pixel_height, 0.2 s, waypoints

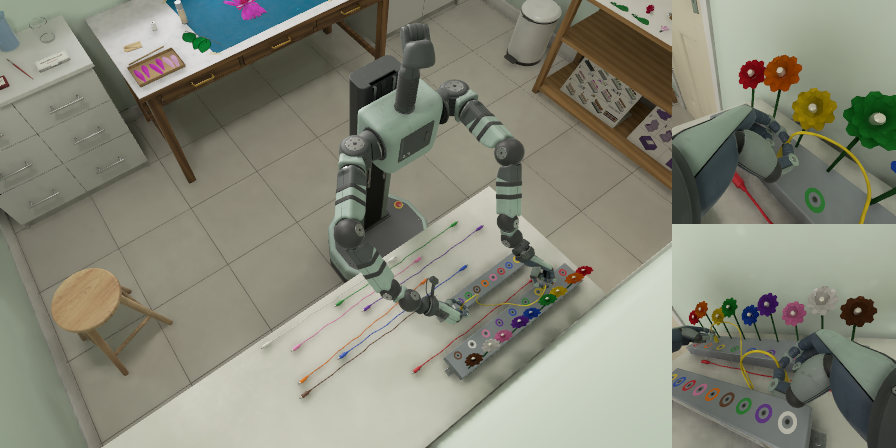R 378 1465 541, 71 50 48, 57 -1 -82, 0, tips 14 30 90, 16 44 92, 5 37 55, -9 35 49. L 659 1490 609, 4 50 -86, -99 -8 -9, 0, tips 14 -31 90, 17 -45 92, 6 -38 53, -8 -37 47. Base. Camera 1570, -2 86 50, 100 3 0

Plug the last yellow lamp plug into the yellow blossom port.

R463305104500500500500t500504498i501496498m500500500r500500499 L543288077t501497499i500504498m500501502r500501502 B500500500
